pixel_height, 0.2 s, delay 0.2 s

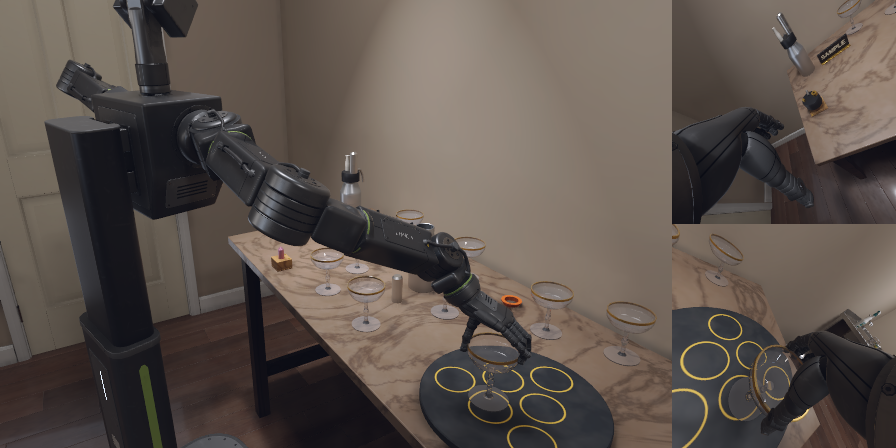R 271 525 747, 6 100 -2, 93 -7 -35, 81, tips 5 -10 102, 20 90 103, 2 90 103, -14 86 100, -24 96 80. L -421 442 1600, 0 100 0, -72 0 -69, 81, tips 13 10 103, 18 -89 104, 3 -90 105, -11 -90 102, -24 -88 86. Base. Camera 675, -1 35 94, 100 2 0

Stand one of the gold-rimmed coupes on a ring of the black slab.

R494349147500501500492t499518503i500493502m500492501r500492501l500501499 L211179232 B500500500
